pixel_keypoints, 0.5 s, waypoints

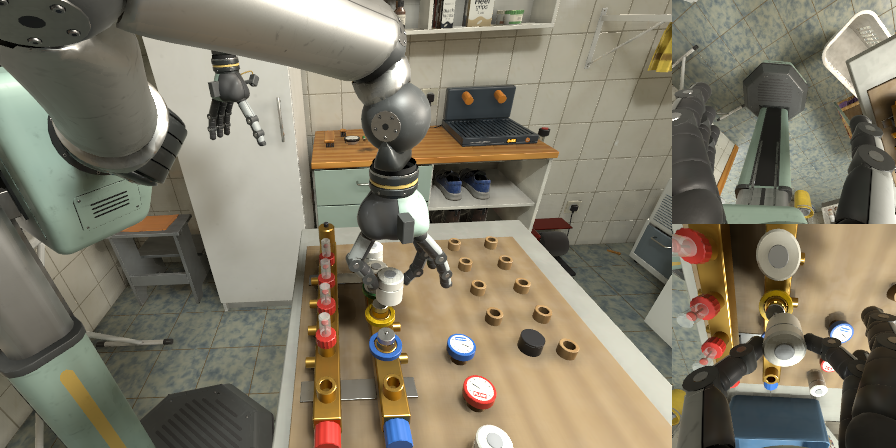R 79 80 504, 5 85 52, 98 -14 13, 33, tips 0 -26 144, 23 78 145, 0 24 146, -23 77 145. L -242 -221 853, 4 85 52, 83 26 -49, 126, tips 0 76 145, 23 -74 147, 0 -74 147, -23 -74 147. Base. Camera 482, -4 -85 -52

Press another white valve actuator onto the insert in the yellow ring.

R545475526531582526555575522t500525490i500500500m500462482r500500500 L393290500 B500500500
